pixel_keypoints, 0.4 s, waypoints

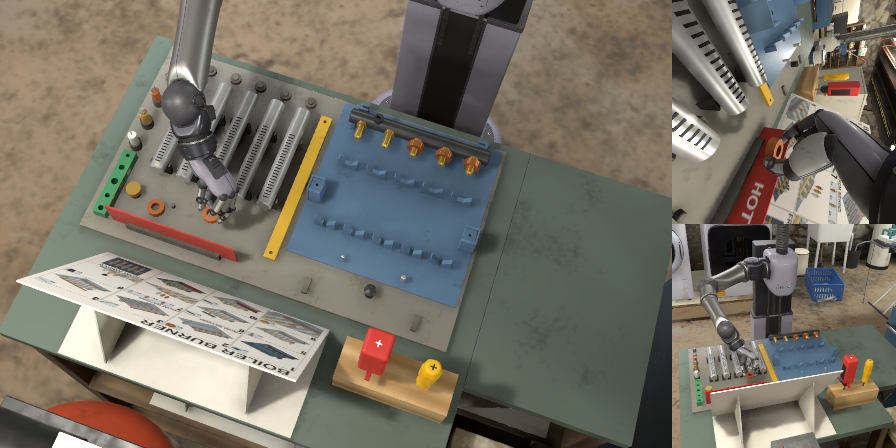R -212 -20 1371, -32 72 62, 82 53 -20, 14, tips 13 20 104, 12 57 105, 6 38 54, -9 35 49. Base. Camera 1344, 3 -39 -92

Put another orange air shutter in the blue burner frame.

R434388476433435503443442506t501511498i502488497m500500499r500501499
